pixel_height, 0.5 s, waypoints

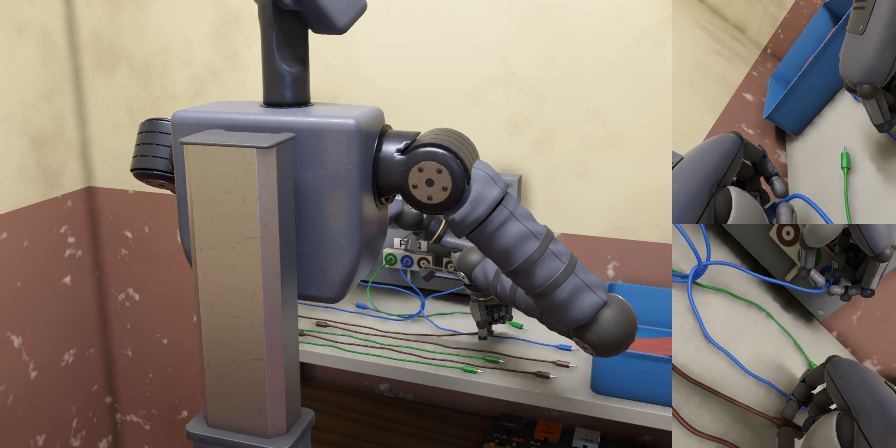R 293 654 1393, 9 100 0, 40 -3 92, 0, tips 16 37 105, 19 56 107, 7 44 63, -10 41 57, -22 41 51. L 316 588 1546, 41 91 11, -86 34 37, 0, tips 18 -36 106, 19 -57 108, 7 -44 74, -10 -40 66, -22 -39 60. Base. Camera 673, 0 28 96, 100 2 0

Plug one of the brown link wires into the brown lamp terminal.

R486324049500500500501t504521487i505480486m500501499r500501499l500500500 L483277087t500492496i502512496m500500498r500500499l501499499 B500500500
